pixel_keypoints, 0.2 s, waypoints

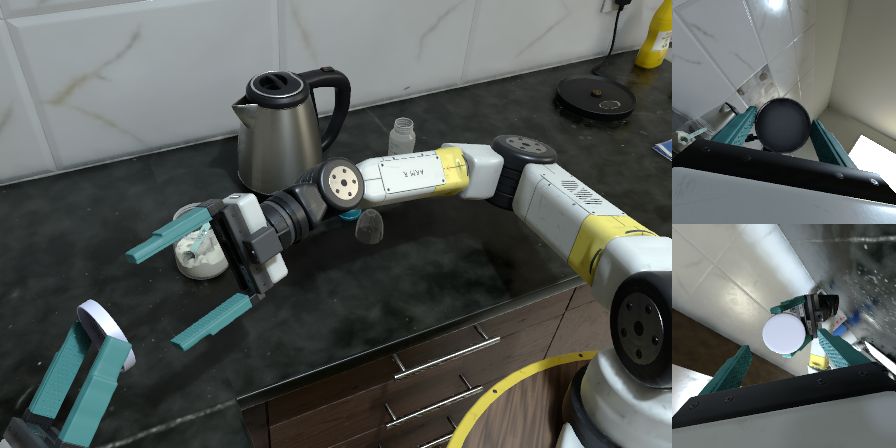R -186 80 651, -67 48 -56, 34 88 34, 100. L -239 119 603, 35 -90 27, 66 3 -75, 81. Camera 712, 3 -74 -67

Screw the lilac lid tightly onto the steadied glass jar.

R376561457259581452312718452 L204852500280689504246664496
